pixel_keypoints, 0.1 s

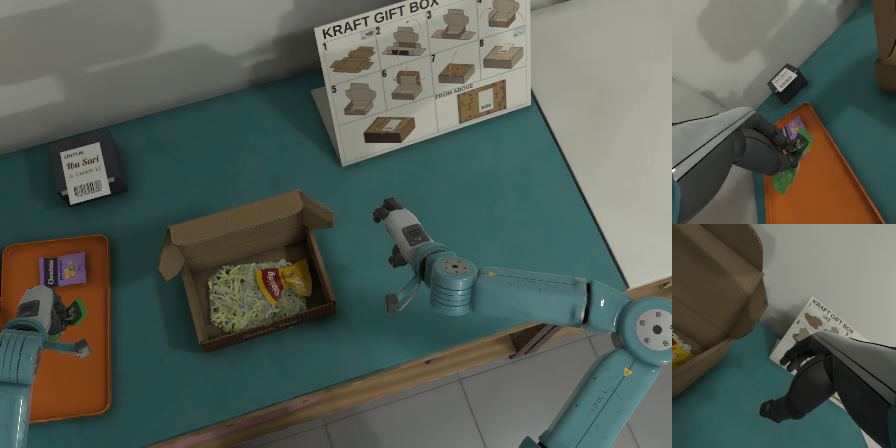R 90 26 1292, -21 15 97, -28 -96 9, 62, tips 15 9 125, 21 85 125, 4 85 125. L -471 165 1255, 0 38 93, 30 88 -36, 0, tips 17 -40 125, 22 -56 126, 3 -53 126. Base. Camera 1338, 0 -38 -93

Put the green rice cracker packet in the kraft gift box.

R571506500558556500544485500t500500500i500500500m500500500 L230629492255665493254648493t500484494i499511496m501506498 B500500500
